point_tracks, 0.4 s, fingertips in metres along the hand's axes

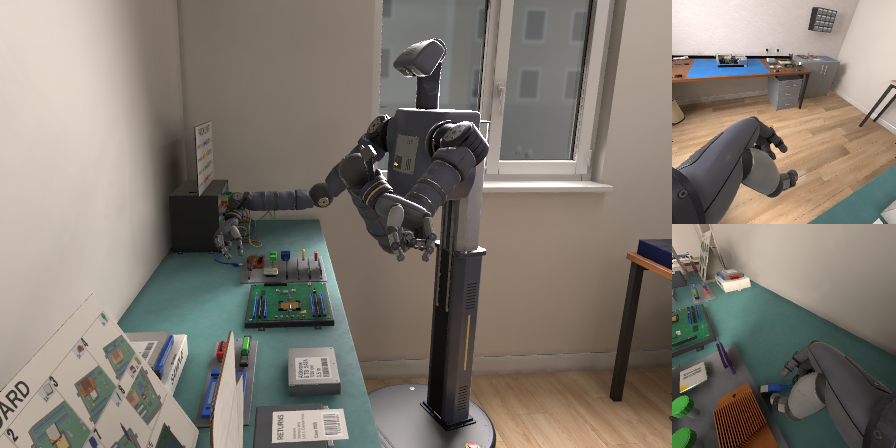R -346 102 1753, 41 88 -24, -73 16 -66, 17, tips 15 25 124, 15 69 125, 6 44 74, -10 40 66, -21 39 60. L 144 57 960, -2 88 -47, -100 -1 1, 17, tips 15 -24 124, 15 -70 125, 6 -43 74, -10 -40 66, -22 -39 59. Base. Camera 577, 1 -97 -25
0: (220.6, 221.9, 1.782)
1: (237.9, 251.9, 1.766)
2: (228.6, 254.1, 1.741)
3 thumb: (0.015, 0.025, 0.124)
4 index: (0.015, 0.069, 0.125)
5 middle: (0.006, 0.044, 0.074)
6 ring: (-0.010, 0.040, 0.066)
7 little: (-0.021, 0.039, 0.060)
10: (408.8, 198.0, 1.017)
11: (402.1, 253.4, 0.961)
12: (422.1, 253.6, 0.960)
13 thumb: (0.015, -0.024, 0.124)
14 index: (0.015, -0.070, 0.125)
15 middle: (0.006, -0.043, 0.074)
16 ring: (-0.010, -0.040, 0.066)
17 little: (-0.022, -0.039, 0.059)
base: (0.000, 0.000, 0.000)

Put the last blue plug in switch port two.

0: (220.6, 228.2, 1.777)
1: (237.9, 258.3, 1.760)
2: (228.6, 260.6, 1.736)
7 little: (-0.021, 0.039, 0.059)
14 index: (0.015, -0.069, 0.125)
15 middle: (0.006, -0.044, 0.074)
17 little: (-0.021, -0.039, 0.058)
base: (0.000, 0.000, 0.001)
